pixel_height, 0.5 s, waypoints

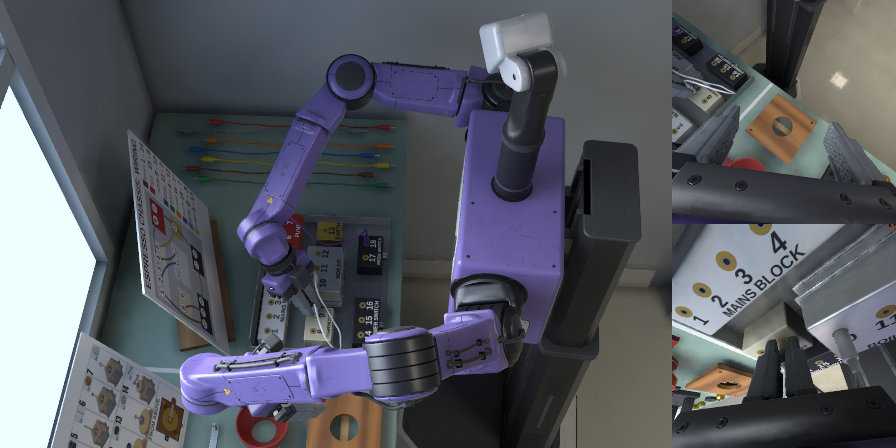R -105 1554 854, 39 88 -27, 56 1 83, 10. L -103 1375 607, 64 71 30, 42 0 -91, 94. Base. Camera 1624, -3 83 56, 100 3 0

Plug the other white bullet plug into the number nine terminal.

R309307065501500501490 L300384249500500500500 B500500500
